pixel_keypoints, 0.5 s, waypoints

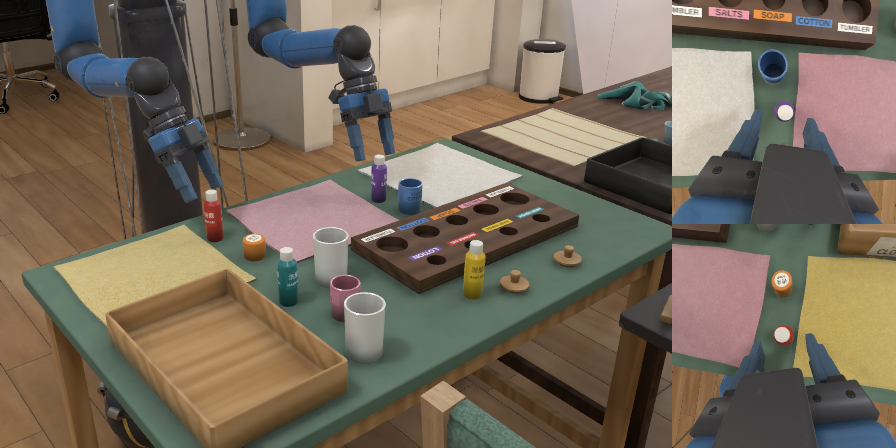R -249 -67 1442, 42 90 14, -57 38 -73, 60. L 79 -148 1592, 21 97 9, -88 23 -43, 60. Base. Camera 1458, -1 -89 -46

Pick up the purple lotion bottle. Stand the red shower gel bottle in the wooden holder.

R351398505 L530345503
